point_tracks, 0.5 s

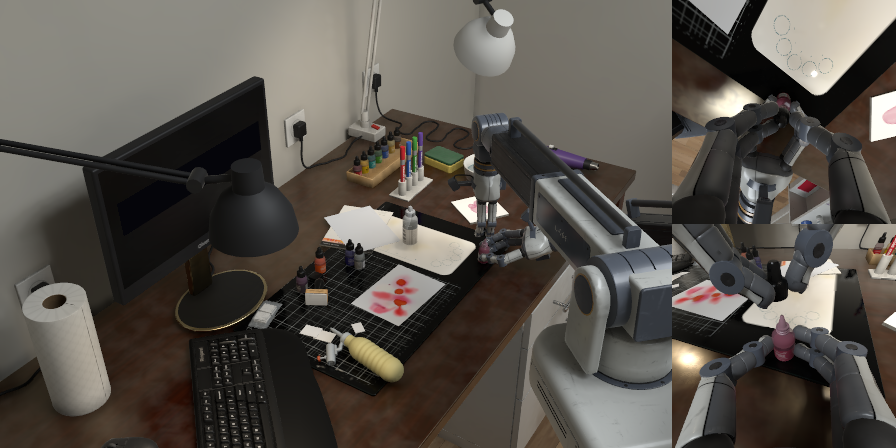R 345 65 1859, -88 21 43, 26 -54 80, 19, tips 0 -19 145, 12 18 146, -12 18 146. L 329 8 1825, 3 84 55, 2 -55 84, 10, tips 0 14 145, 12 -14 146, -12 -13 147. Camera 1113, -4 -84 -54
0: (537.8, 240.7, 1.808)
1: (485.0, 256.2, 1.843)
2: (487.0, 246.4, 1.875)
3: (0.000, -0.019, 0.145)
4: (0.012, 0.018, 0.146)
5: (-0.012, 0.018, 0.146)
10: (485.4, 180.0, 1.760)
11: (481.0, 222.6, 1.838)
12: (482.7, 230.1, 1.812)
13: (0.000, 0.014, 0.145)
14: (0.012, -0.014, 0.146)
15: (-0.012, -0.013, 0.147)

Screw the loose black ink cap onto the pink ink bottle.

0: (537.8, 240.7, 1.807)
1: (485.4, 254.3, 1.849)
2: (486.7, 248.2, 1.869)
3: (0.000, -0.012, 0.143)
4: (0.012, 0.013, 0.145)
5: (-0.012, 0.013, 0.145)
10: (487.6, 181.5, 1.763)
11: (483.8, 225.2, 1.837)
12: (484.9, 230.1, 1.821)
13: (0.000, 0.008, 0.143)
14: (0.012, -0.011, 0.145)
15: (-0.012, -0.009, 0.145)
